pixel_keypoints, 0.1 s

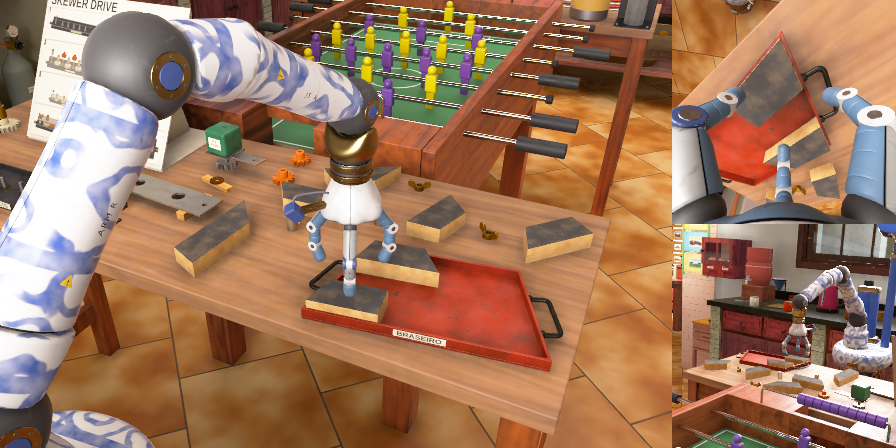R 23 61 946, 1 86 51, 6 -51 86, 96, tips 0 -56 147, 49 28 147, -49 28 146. Base. Camera 627, -1 -84 -54

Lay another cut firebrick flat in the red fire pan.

R507436523521571524495511520t500500500i501500500m500500500
